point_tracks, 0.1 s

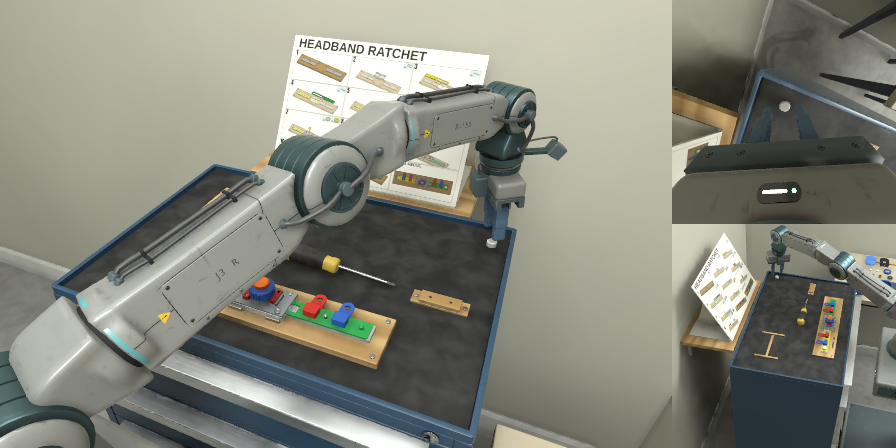R 283 4 865, 11 81 58, 8 57 -82, 33. Base. Camera 538, 0 -82 -57
0: (499.0, 166.6, 0.796)
1: (488.3, 217.2, 0.887)
2: (498.5, 234.1, 0.844)
base: (0.000, 0.000, 0.000)

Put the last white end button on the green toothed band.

0: (497.6, 174.6, 0.805)
1: (486.9, 224.0, 0.895)
2: (496.9, 241.1, 0.852)
